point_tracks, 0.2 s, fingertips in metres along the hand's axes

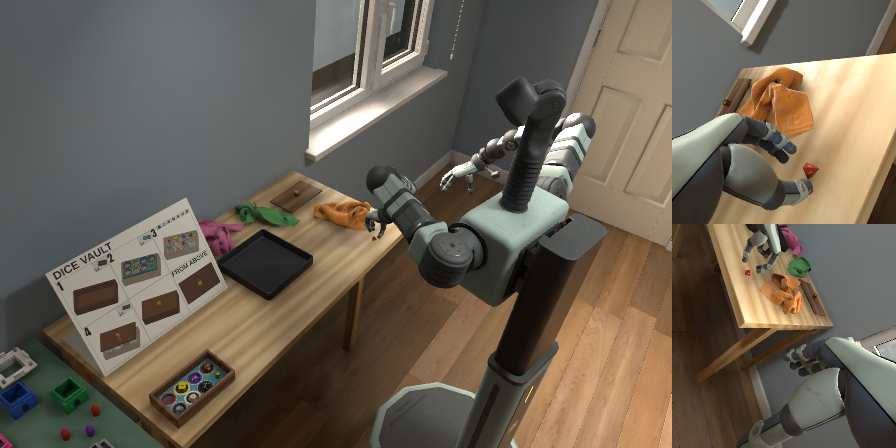R 432 -120 1949, -9 79 61, -99 -12 0, 81, tips 13 -10 103, 18 89 104, 3 90 105, -11 90 102. L 134 27 1858, -8 78 62, 57 55 -62, 28, tips 13 -18 105, 19 -59 106, 5 -59 105, -8 -34 55. Base. Camera 1194, 8 -78 -62
0: (464.2, 160.6, 1.877)
1: (470.2, 191.2, 1.949)
2: (442.2, 187.8, 1.950)
3 thumb: (0.013, -0.010, 0.103)
4 index: (0.018, 0.089, 0.104)
5 middle: (0.003, 0.090, 0.105)
6 ring: (-0.011, 0.090, 0.102)
10: (379.1, 202.6, 1.784)
11: (378.8, 235.0, 1.843)
12: (370.1, 227.0, 1.873)
13 thumb: (0.013, -0.018, 0.105)
14 index: (0.019, -0.059, 0.106)
15 middle: (0.005, -0.059, 0.105)
16 ring: (-0.008, -0.034, 0.055)
base: (0.000, 0.000, 0.000)

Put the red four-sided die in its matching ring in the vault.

0: (464.2, 160.6, 1.877)
1: (470.2, 191.2, 1.950)
2: (442.2, 187.8, 1.950)
10: (379.4, 202.5, 1.785)
11: (378.6, 234.6, 1.846)
12: (370.8, 227.3, 1.873)
13 thumb: (0.013, -0.020, 0.105)
14 index: (0.020, -0.059, 0.106)
15 middle: (0.005, -0.059, 0.104)
16 ring: (-0.008, -0.034, 0.056)
